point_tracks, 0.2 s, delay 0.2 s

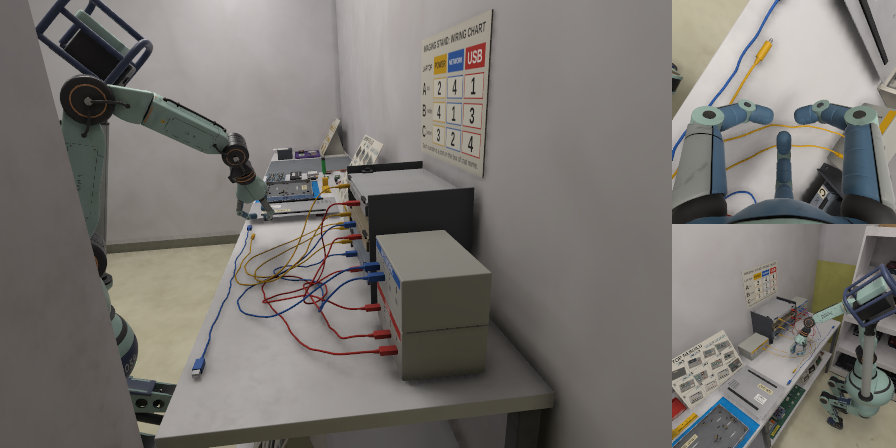R -233 -27 1269, 18 69 70, 93 -35 11, 27, tips 0 -21 132, 18 10 132, -19 11 133. Base. Camera 448, -6 -95 -31
0: (248.9, 185.6, 1.184)
1: (254.2, 216.9, 1.266)
2: (268.3, 211.7, 1.271)
3: (0.000, -0.021, 0.132)
4: (0.018, 0.010, 0.132)
5: (-0.019, 0.011, 0.133)
base: (0.000, 0.000, 0.000)

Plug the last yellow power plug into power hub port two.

0: (245.0, 199.4, 1.230)
1: (246.2, 228.2, 1.312)
2: (259.0, 221.6, 1.329)
4: (0.019, 0.011, 0.133)
5: (-0.019, 0.011, 0.132)
